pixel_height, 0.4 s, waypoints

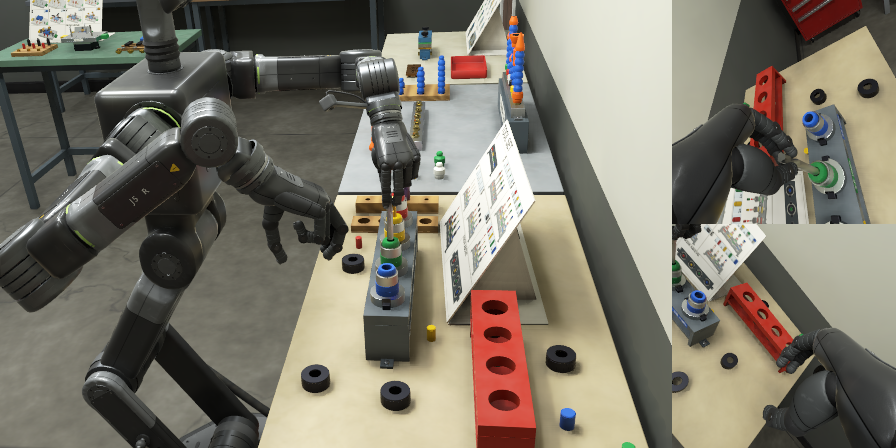R -76 491 867, 0 100 0, 98 0 21, 48, tips 15 15 124, 24 78 125, 6 79 126, -10 41 66, -21 39 60. L 60 578 1199, 0 100 0, -20 0 98, 3, tips 15 -38 124, 24 -56 125, 6 -55 125, -10 -42 56, -22 -42 51. Base. Camera 832, -3 46 89, 100 7 0

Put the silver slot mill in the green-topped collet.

R303250342500500500501t500500500i500500500m500500500r500500500l501500500 L388200249500500500498t501489497i498507497m500504498r500500500l500500500 B500500500
